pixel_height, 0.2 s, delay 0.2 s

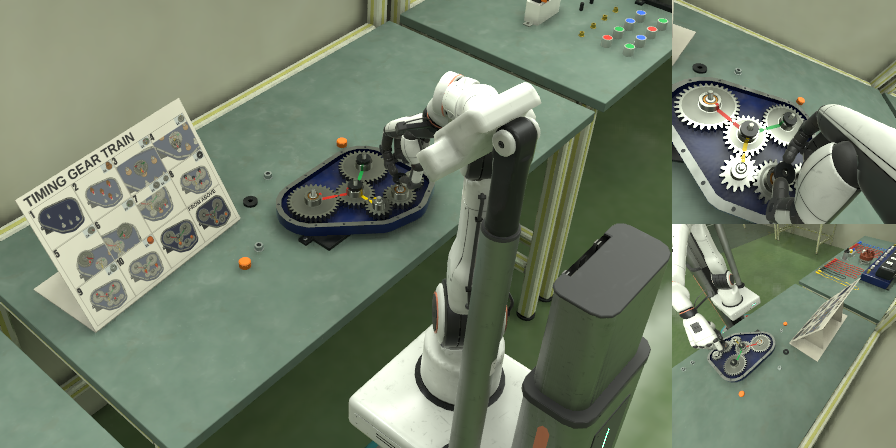R 140 1242 1519, -6 99 -16, -46 11 88, 14, tips 24 42 155, 25 89 157, 9 64 89, -14 61 79, -31 59 72. Base. Camera 1322, 0 67 74, 100 0 0

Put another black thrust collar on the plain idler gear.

R399180079501500499486t501511495i501493498m500499501r500500500l501500500 B500500500
